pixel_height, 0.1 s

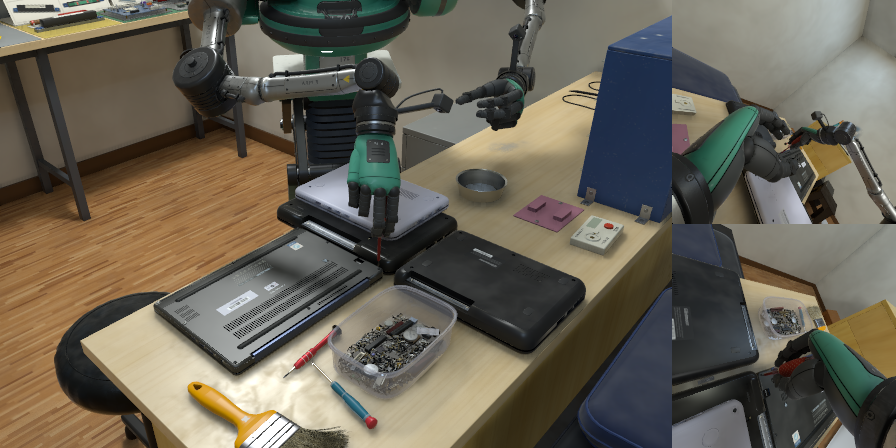R 58 483 804, -7 100 5, 1 5 -100, 10, tips 16 33 124, 24 58 125, 6 58 124, -10 43 56, -22 42 51. L 239 377 1041, -89 2 -46, -46 3 89, 42, tips 15 -18 124, 23 -75 126, 6 -75 125, -10 -40 66, -21 -39 60. Base. Camera 584, -1 51 86, 100 2 0

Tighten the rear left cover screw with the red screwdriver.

R380223102500448500491t499516494i499497499m499490495r500500500l500500500 L473103207500500500501t500500500i500500500m500500500r500500500l500500500
